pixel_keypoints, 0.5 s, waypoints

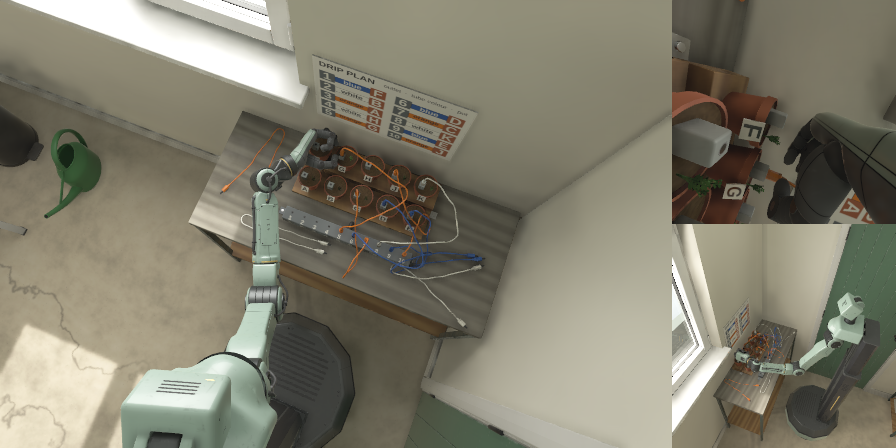R 10 -224 1469, 95 7 32, 1 -98 18, 12, tips 22 34 129, 23 78 130, 8 53 89, -13 48 79. Base. Camera 1519, 0 -24 -97

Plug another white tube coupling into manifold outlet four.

R459379488497392490497381488t501499500i500501500m500500500r500500500 B500500500
